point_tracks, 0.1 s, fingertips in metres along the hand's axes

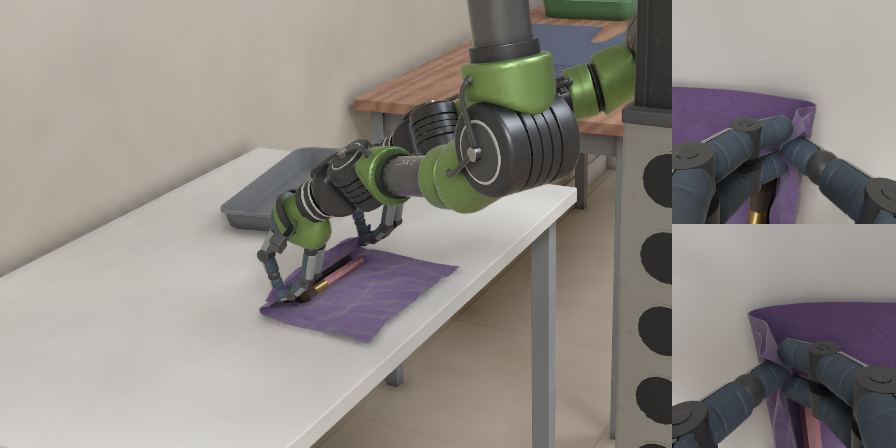R 51 13 1792, -20 81 54, 77 48 -43, 0, tips 0 -7 146, 12 5 147, -12 5 147. L -75 92 1617, -23 84 50, -84 -43 32, 0, tips 0 8 145, 12 -4 146, -12 -3 147. Base. Camera 718, -7 -93 -37
0: (383.6, 168.3, 1.727)
1: (361.8, 228.4, 1.796)
2: (371.6, 234.4, 1.788)
3 thumb: (0.000, -0.007, 0.146)
4 index: (0.012, 0.005, 0.147)
5 middle: (-0.012, 0.005, 0.147)
10: (301.3, 217.2, 1.557)
11: (277.4, 283.7, 1.620)
12: (288.9, 289.9, 1.614)
13 thumb: (0.000, 0.008, 0.145)
14 index: (0.012, -0.004, 0.146)
15 middle: (-0.012, -0.003, 0.147)
base: (0.000, 0.000, 0.000)

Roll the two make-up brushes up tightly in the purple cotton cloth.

0: (398.2, 181.2, 1.720)
1: (370.5, 237.6, 1.793)
2: (380.1, 244.4, 1.785)
3 thumb: (0.000, 0.014, 0.134)
4 index: (0.012, -0.010, 0.139)
5 middle: (-0.012, -0.012, 0.139)
10: (316.4, 231.3, 1.551)
11: (287.2, 293.7, 1.618)
12: (298.4, 300.8, 1.612)
13 thumb: (0.000, -0.012, 0.135)
14 index: (0.012, 0.010, 0.139)
15 middle: (-0.012, 0.013, 0.139)
